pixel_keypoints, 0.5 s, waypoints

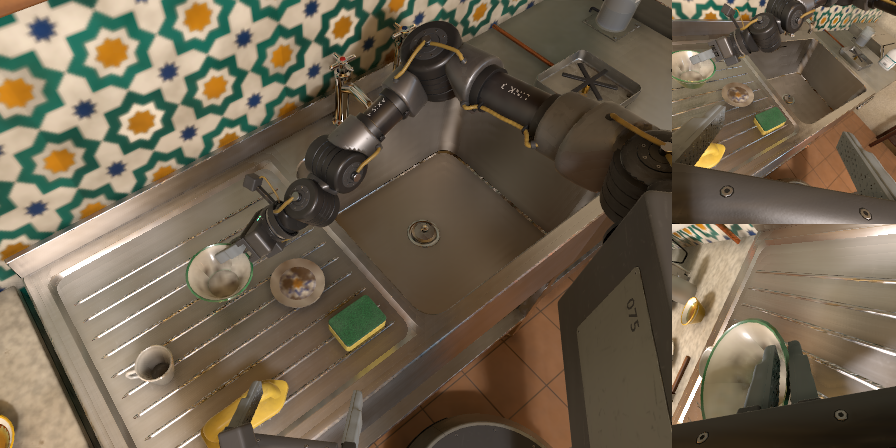R -206 54 982, -80 43 43, 19 -49 85, 11. L -36 202 613, 20 -46 86, 98 3 -21, 110. Camera 1851, 0 -56 -83

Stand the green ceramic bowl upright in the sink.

R529437529476465551481460540 L439879500524766500416750500
